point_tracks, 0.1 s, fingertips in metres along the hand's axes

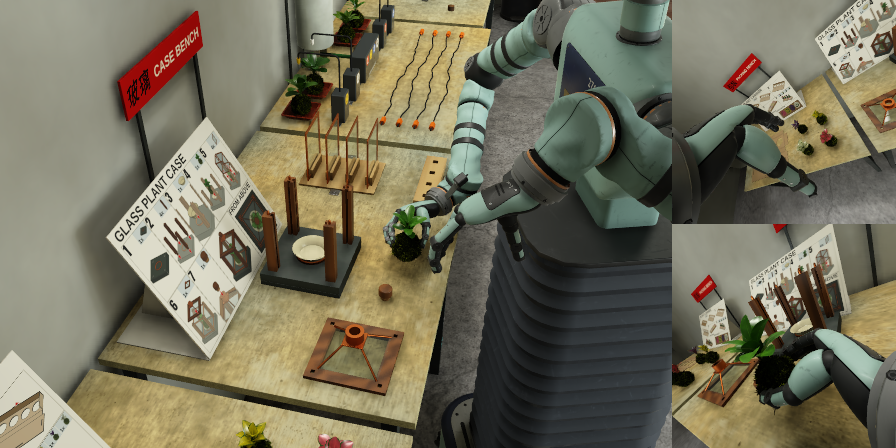R 143 35 1475, -20 81 -55, -98 -11 18, 46, tips 12 6 104, 17 62 105, 3 66 105. L 168 39 855, 2 79 61, 100 -7 5, 81, tips 13 10 103, 18 -89 104, 3 -89 105. Base. Camera 1007, -2 -79 -61
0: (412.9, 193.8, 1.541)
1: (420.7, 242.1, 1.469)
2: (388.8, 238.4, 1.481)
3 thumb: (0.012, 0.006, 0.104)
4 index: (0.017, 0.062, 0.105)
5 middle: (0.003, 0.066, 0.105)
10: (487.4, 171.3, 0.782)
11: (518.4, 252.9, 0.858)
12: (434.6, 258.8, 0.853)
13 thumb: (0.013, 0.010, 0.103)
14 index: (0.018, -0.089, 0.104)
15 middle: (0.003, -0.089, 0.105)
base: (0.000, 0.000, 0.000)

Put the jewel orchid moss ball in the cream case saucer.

0: (402.4, 176.2, 1.516)
1: (406.2, 224.1, 1.445)
2: (381.2, 221.2, 1.455)
3 thumb: (0.013, 0.018, 0.104)
4 index: (0.017, 0.056, 0.104)
5 middle: (0.003, 0.063, 0.104)
10: (486.9, 171.3, 0.782)
11: (518.0, 252.9, 0.857)
12: (434.2, 258.8, 0.853)
